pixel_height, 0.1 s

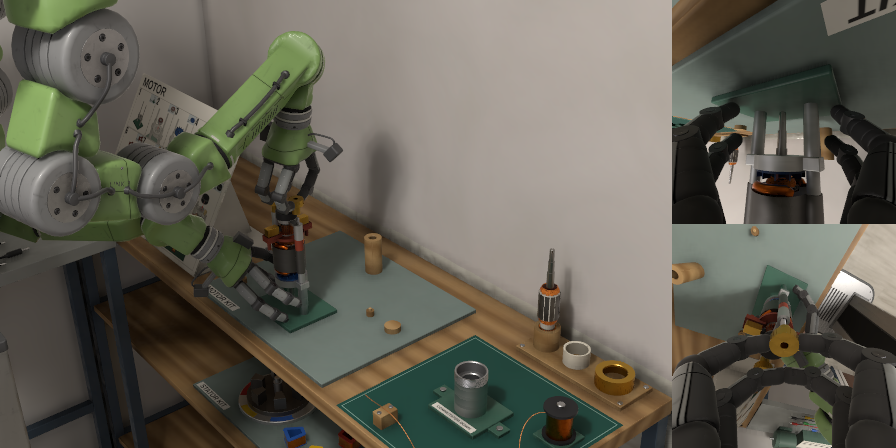R -115 706 1439, -14 99 8, -48 0 -88, 18, tips 18 -16 130, 18 18 129, -18 5 130, -18 -6 130. L -129 885 1456, 75 66 9, -13 1 99, 91, tips 18 54 147, 18 -53 147, -18 -54 147, -18 54 147. Base. Camera 927, -2 46 89, 100 5 0

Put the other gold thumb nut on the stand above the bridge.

R286206215500500500485t500508496i500487494m500487492r500512493 L283298027502499502504t501498500i500495501m500499500r500500500 B500500500
